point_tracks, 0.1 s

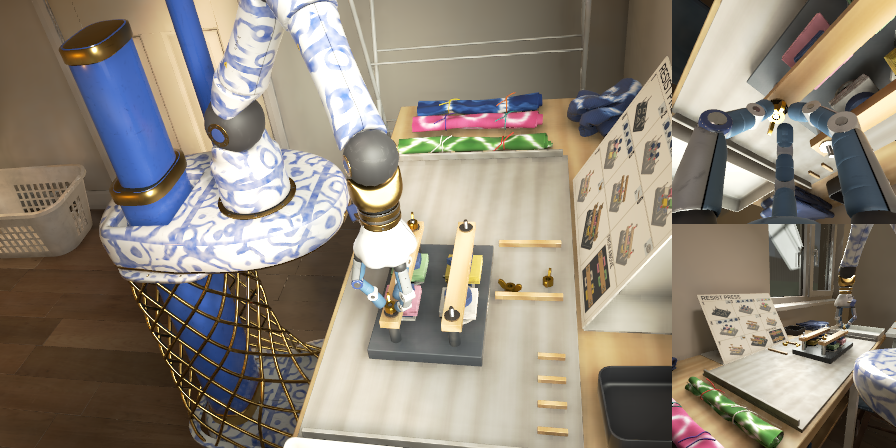R 89 114 1043, 17 80 58, 98 -11 -14, 17, tips 0 -20 148, 12 6 146, -13 9 146. Base. Camera 830, -18 -79 -58
0: (382.4, 235.3, 0.974)
1: (380.7, 297.9, 1.045)
2: (404.5, 295.7, 1.040)
3: (0.000, -0.020, 0.148)
4: (0.012, 0.006, 0.146)
5: (-0.013, 0.009, 0.146)
base: (0.000, 0.000, 0.000)

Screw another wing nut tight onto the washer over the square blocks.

0: (389.8, 230.4, 0.979)
1: (385.5, 293.3, 1.051)
2: (413.5, 290.5, 1.046)
3: (0.000, -0.023, 0.146)
4: (0.018, 0.010, 0.146)
5: (-0.018, 0.012, 0.146)
